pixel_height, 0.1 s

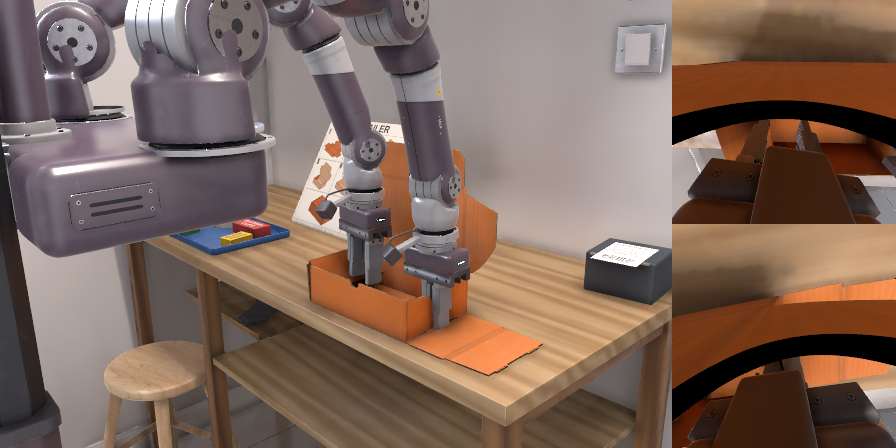R 151 412 912, 3 100 3, 66 0 -75, 6. L 41 372 1026, -1 100 0, 52 0 -86, 41. Base. Camera 428, -1 26 96, 100 3 0

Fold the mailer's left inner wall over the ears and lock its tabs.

R436323007500500500494 L357278043499552500485 B500500500
